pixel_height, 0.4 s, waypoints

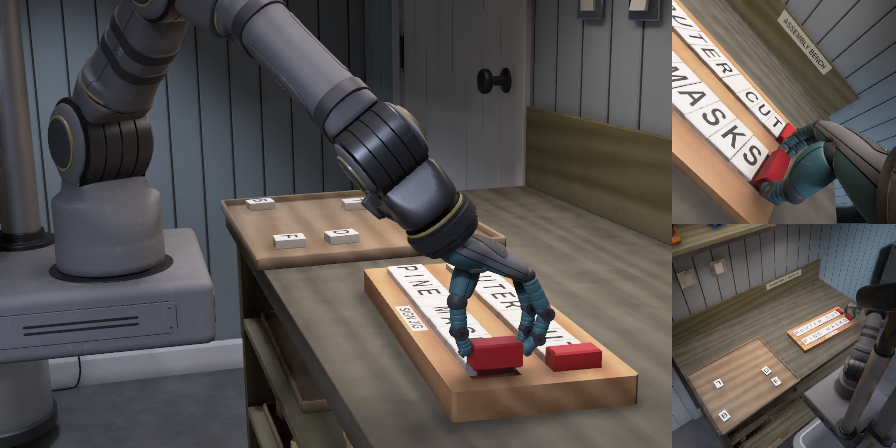R 139 309 826, 0 100 0, 99 0 17, 42, tips 13 11 104, 18 66 105, 3 66 105. Base. Camera 369, -1 23 97, 100 3 0

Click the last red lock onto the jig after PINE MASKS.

R492353048500499500485t501514498i500491499m500494499 B500500500
